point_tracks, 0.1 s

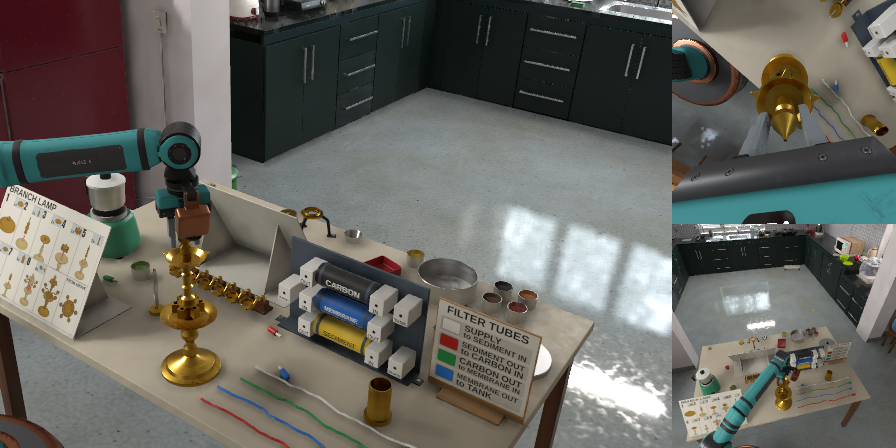R -335 35 1665, -5 89 46, 92 -14 37, 41. Base. Camera 1173, 5 -89 -46
0: (181.5, 189.8, 1.610)
1: (169.9, 240.9, 1.654)
2: (197.3, 236.9, 1.677)
base: (0.000, 0.000, 0.000)

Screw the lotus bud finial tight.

0: (181.6, 189.9, 1.611)
1: (174.5, 244.4, 1.642)
2: (192.8, 233.7, 1.690)
